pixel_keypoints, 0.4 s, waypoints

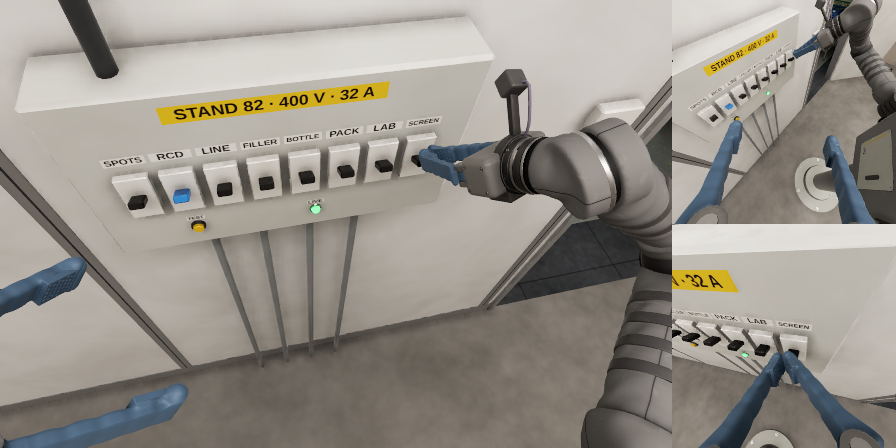R 142 -97 635, -44 -18 88, 84 -44 33, 0. L -176 90 342, 43 -12 89, 70 67 -25, 124. Camera 1769, 4 -54 -84

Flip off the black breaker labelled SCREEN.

R642403557581401548591394547
